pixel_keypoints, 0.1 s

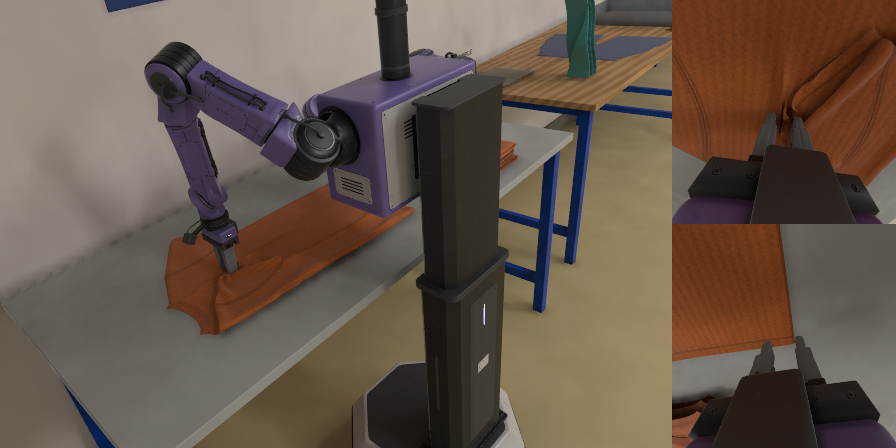R -31 -174 1706, 13 86 50, -69 -29 67, 32. L -281 106 1355, 13 86 50, 70 29 -66, 24. Base. Camera 1557, -13 -86 -50

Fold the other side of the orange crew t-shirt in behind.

R485368500 L381502500396564502388557498 B500500500
